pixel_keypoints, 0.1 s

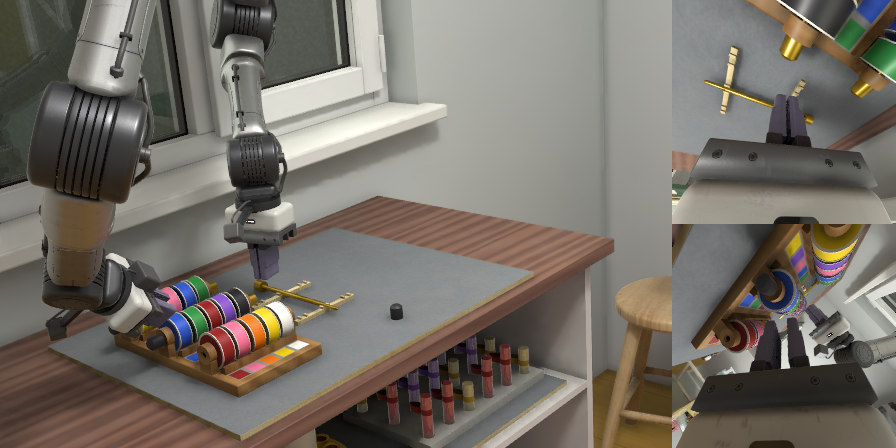R -243 116 1382, 44 31 84, -50 -69 52, 12. L -109 69 1574, 9 95 31, -88 -7 47, 2. Camera 628, -10 -95 -31

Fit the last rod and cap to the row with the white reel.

R302558514357632505345586515 L418450507420559506435560507
